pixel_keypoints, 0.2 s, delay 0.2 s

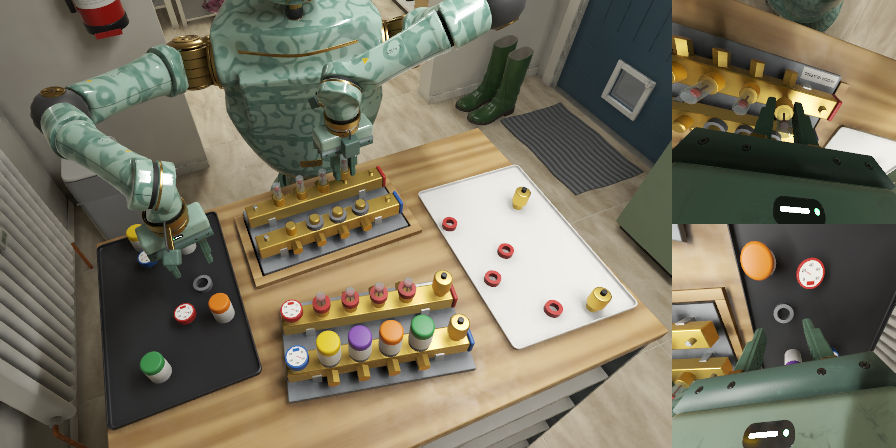R -268 73 837, 4 63 78, -86 42 -29, 52. L 17 -112 960, 4 63 78, 91 -34 23, 24. Base. Camera 767, -4 -63 -78

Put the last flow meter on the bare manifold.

R335496500 L506360514512424509504429515 B500500500
